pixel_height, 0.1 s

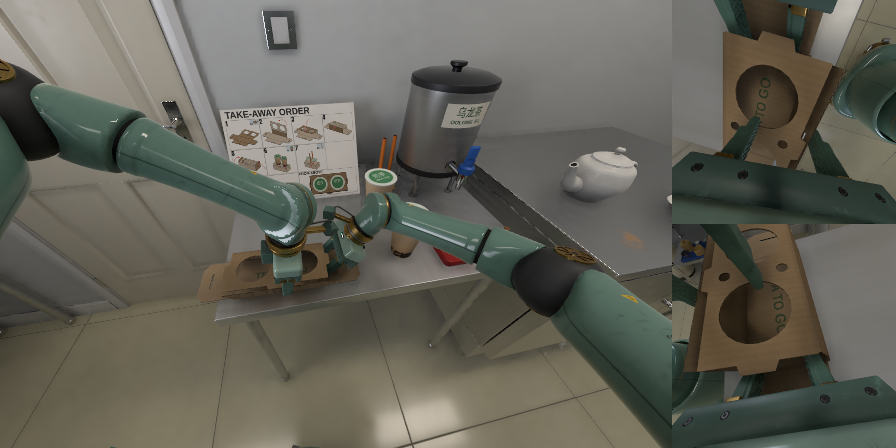R -37 470 343, -65 75 -13, -20 -1 98, 48. L -108 420 279, -17 98 11, 19 14 -97, 66. Base. Camera 487, 0 69 72, 100 0 0

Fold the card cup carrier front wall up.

R320264013500500499501 L286273065499499499498 B500500500
